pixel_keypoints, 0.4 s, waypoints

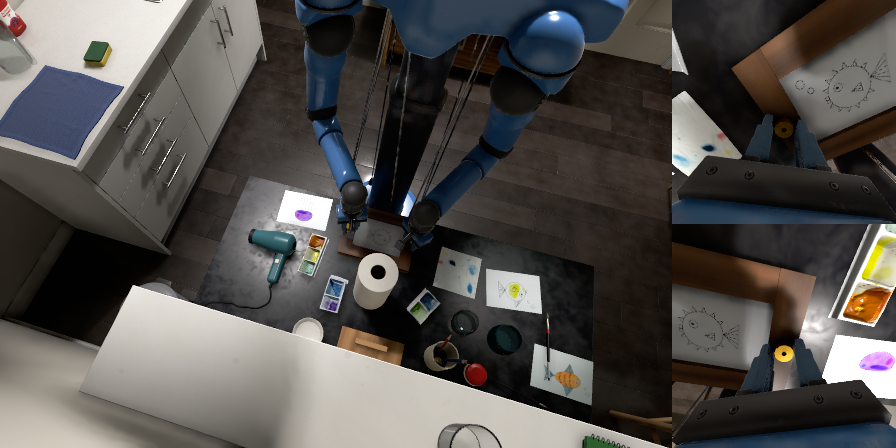R 47 5 1309, -2 40 91, -99 9 -6, 31. L 250 61 1287, -1 40 92, -54 -77 33, 32. Base. Camera 1244, 2 -40 -91

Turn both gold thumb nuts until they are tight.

R515478500516501499509501501 L581505500572522496575530504 B500500500
